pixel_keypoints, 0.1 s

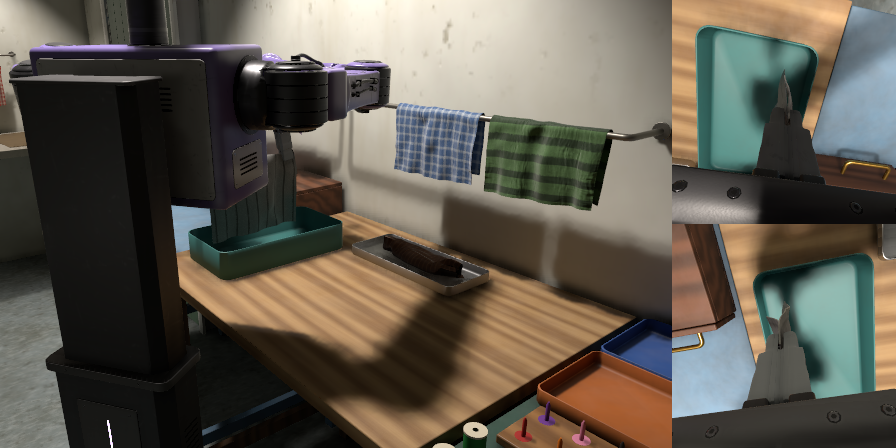R -129 -179 1494, 13 90 41, 61 25 -75, 3. L -291 -138 1375, -3 96 29, -61 -24 76, 3. Base. Camera 536, -1 -95 -32

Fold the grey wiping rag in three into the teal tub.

R441327500446394502453396498 L375336500374411502380413498
